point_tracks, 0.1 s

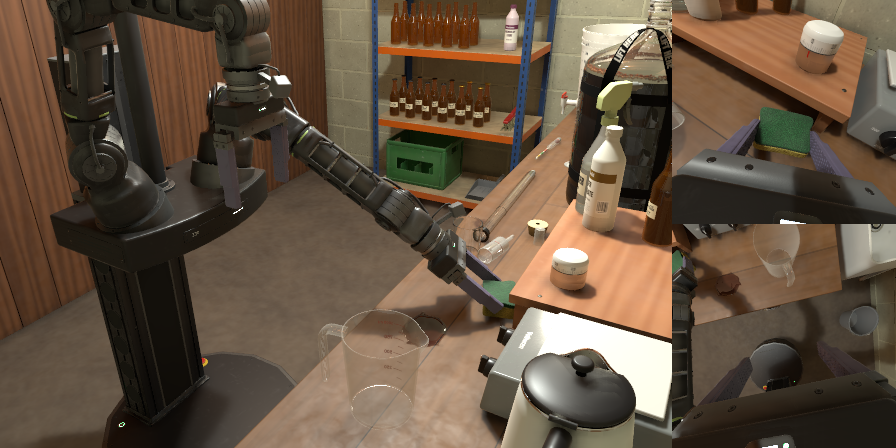R -125 -61 938, 4 90 44, -55 39 -74, 110. L 313 136 1153, 77 62 13, -20 44 -87, 80. Camera 1512, -4 -90 -44
0: (249.6, 112.3, 0.885)
1: (282.0, 172.2, 0.986)
2: (229.9, 199.7, 0.890)
10: (447.8, 254.5, 1.137)
11: (493.7, 306.1, 1.109)
12: (492.0, 278.6, 1.197)

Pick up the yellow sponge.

0: (249.6, 112.4, 0.885)
1: (282.1, 172.3, 0.986)
2: (229.9, 199.8, 0.890)
10: (440.9, 247.2, 1.131)
11: (486.1, 299.4, 1.102)
12: (486.3, 272.5, 1.188)
